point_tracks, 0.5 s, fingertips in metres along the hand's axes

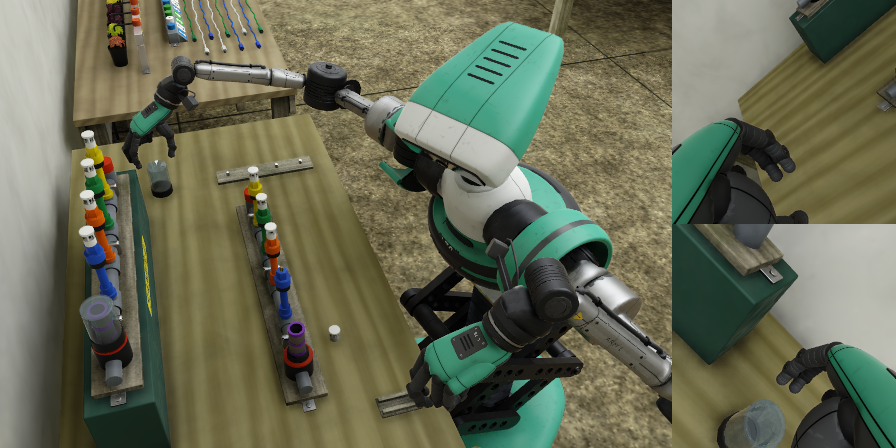R -432 -158 1528, -1 75 66, -88 30 -36, 66, tips 15 6 124, 24 86 125, 6 87 125, -10 40 66, -22 39 60. L 148 228 881, 1 74 67, 97 -16 16, 35, tips 15 -22 124, 24 -72 125, 6 -72 125, -10 -40 66, -22 -39 59. Base. Camera 1001, -1 -75 -67
0: (143.7, 112.6, 1.449)
1: (170.6, 151.7, 1.544)
2: (135.1, 161.2, 1.513)
3 thumb: (0.015, 0.006, 0.124)
4 index: (0.024, 0.086, 0.125)
5 middle: (0.006, 0.087, 0.125)
6 ring: (-0.010, 0.040, 0.066)
7 little: (-0.022, 0.039, 0.060)
10: (453.6, 334.5, 0.801)
11: (462.4, 385.4, 0.886)
12: (424.1, 393.5, 0.877)
13 thumb: (0.015, -0.022, 0.124)
14 index: (0.024, -0.072, 0.125)
15 middle: (0.006, -0.072, 0.125)
16 ring: (-0.010, -0.040, 0.066)
17 little: (-0.022, -0.039, 0.059)
base: (0.000, 0.000, 0.000)

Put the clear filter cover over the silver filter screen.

0: (145.4, 120.0, 1.463)
1: (169.6, 158.9, 1.555)
2: (139.3, 167.2, 1.528)
3 thumb: (0.015, 0.013, 0.125)
4 index: (0.024, 0.081, 0.125)
5 middle: (0.006, 0.082, 0.125)
7 little: (-0.021, 0.039, 0.060)
10: (454.1, 335.2, 0.801)
11: (463.2, 386.2, 0.885)
12: (424.7, 394.4, 0.876)
13 thumb: (0.015, -0.021, 0.124)
14 index: (0.024, -0.073, 0.125)
15 middle: (0.006, -0.072, 0.126)
16 ring: (-0.010, -0.040, 0.065)
17 little: (-0.021, -0.039, 0.059)
